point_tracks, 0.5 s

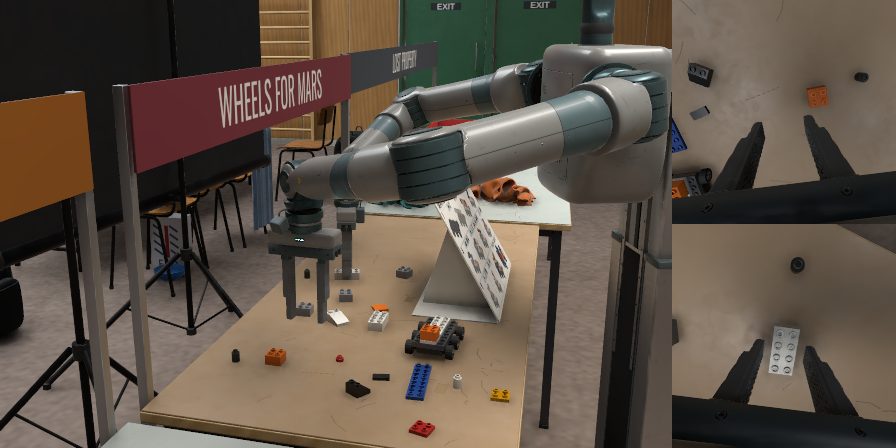R 29 112 1895, 1 97 26, 3 -26 97, 51. L -55 169 1394, 1 97 26, -94 -8 34, 52. Base. Camera 623, -1 -97 -26
0: (345.8, 221.6, 1.864)
1: (345.9, 271.3, 1.860)
2: (346.4, 262.4, 1.929)
10: (304.3, 251.8, 1.363)
11: (288.4, 310.3, 1.406)
12: (323.4, 314.9, 1.382)
base: (0.000, 0.000, 0.000)

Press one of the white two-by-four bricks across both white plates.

0: (345.7, 225.0, 1.865)
1: (345.6, 274.7, 1.861)
2: (346.2, 265.8, 1.930)
10: (304.3, 251.7, 1.363)
11: (288.4, 310.2, 1.407)
12: (323.3, 314.8, 1.382)
